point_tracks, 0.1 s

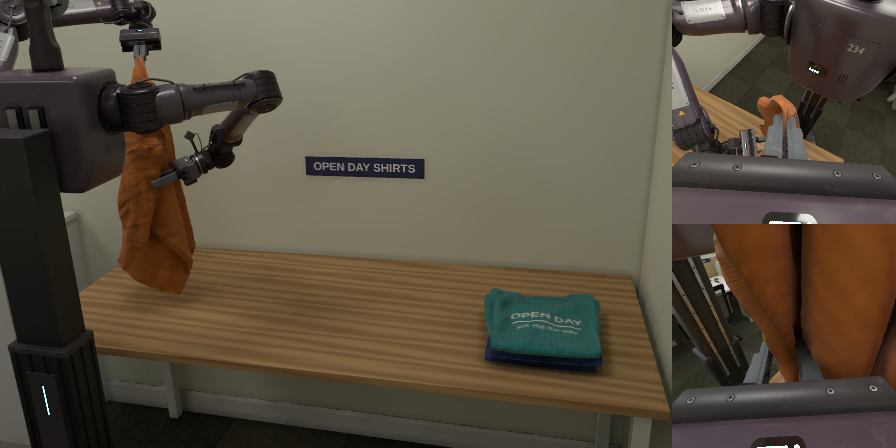R -521 -120 1961, -87 41 -27, -41 -29 87, 28. L -553 -454 1922, 13 82 -55, -99 8 -11, 3. Base. Camera 938, -5 -94 -33
0: (192.5, 165.0, 1.994)
1: (155.3, 183.2, 1.940)
2: (152.4, 179.4, 1.982)
10: (140.0, 33.4, 1.989)
11: (134.6, 62.1, 1.921)
12: (142.8, 61.6, 1.924)
base: (0.000, 0.000, 0.000)

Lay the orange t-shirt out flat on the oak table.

0: (192.6, 165.6, 1.995)
1: (155.4, 183.6, 1.944)
2: (152.7, 180.1, 1.982)
10: (140.0, 33.4, 1.989)
11: (134.6, 62.0, 1.921)
12: (142.9, 61.5, 1.924)
